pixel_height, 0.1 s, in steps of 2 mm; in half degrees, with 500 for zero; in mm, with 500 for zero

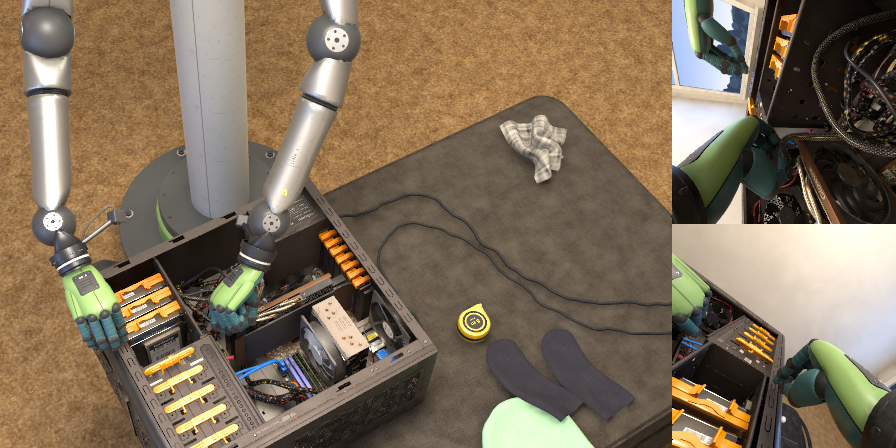R -290 1533 819, 25 90 -37, 47 -44 -76, 0, tips 11 46 121, 22 49 125, 3 54 126, -13 51 122, -27 53 110. L -86 1600 869, 25 83 -50, 88 2 48, 0, tips 17 -42 106, 19 -51 108, 7 -45 62, -10 -43 56, -22 -42 51. Camera 2211, 4 82 57, 100 -5 0

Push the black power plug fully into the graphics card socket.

R118336339t501500500i500499500m500497499r500500500l500500500 L239329313500500500500t503486490i503514490m500500500r500500500l501501500
